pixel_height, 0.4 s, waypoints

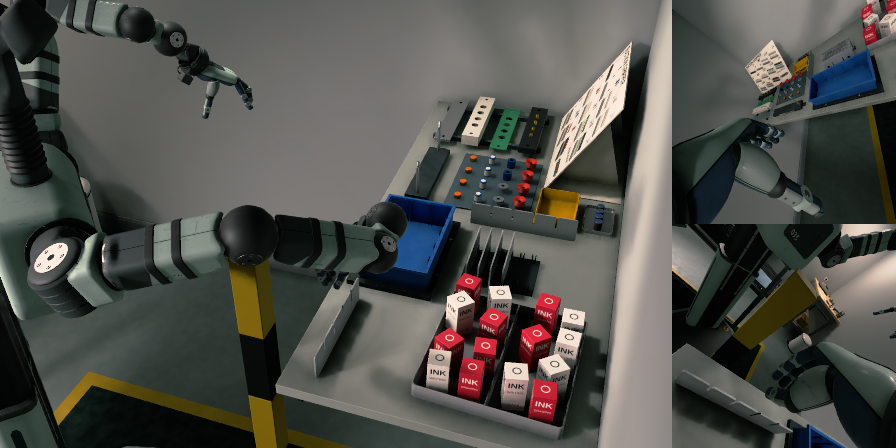R -38 903 1073, -7 100 3, -83 -7 55, 10, tips 13 28 105, 18 51 106, 3 51 105, -10 51 102. L -261 732 1459, 0 100 0, -91 0 -41, 81, tips 13 10 103, 18 -89 104, 3 -89 105, -11 -90 102. Base. Camera 1076, -2 58 81, 100 3 0

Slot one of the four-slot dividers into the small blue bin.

R335305090493456488499t500500500i500500500m500500500r500500500 L226108344500500500500 B500500500
